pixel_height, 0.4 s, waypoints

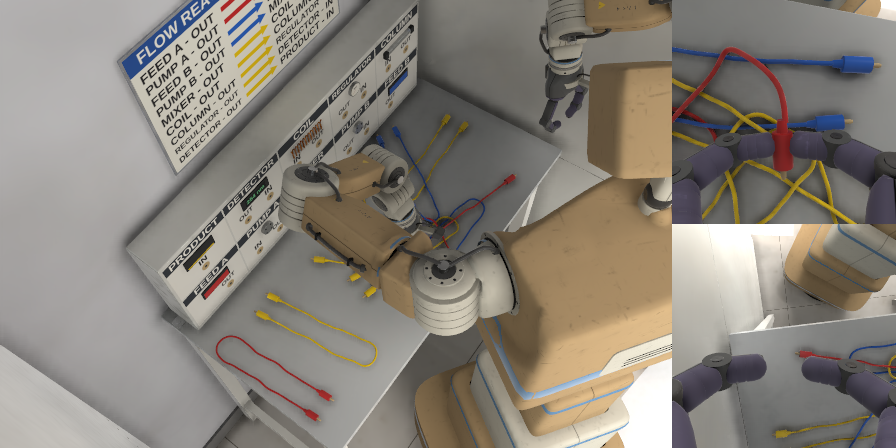R 366 1159 884, 14 98 -16, -73 0 -68, 22, tips 0 -20 130, 0 19 130. L 64 1345 686, 23 97 -10, -42 1 -91, 6, tips 0 11 129, 0 -12 130. Base. Camera 1390, -7 86 50, 100 9 0

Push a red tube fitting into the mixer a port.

R562121231500500500501t500500500i500501500 L392266010499525499494t500489493i500520488 B500500500
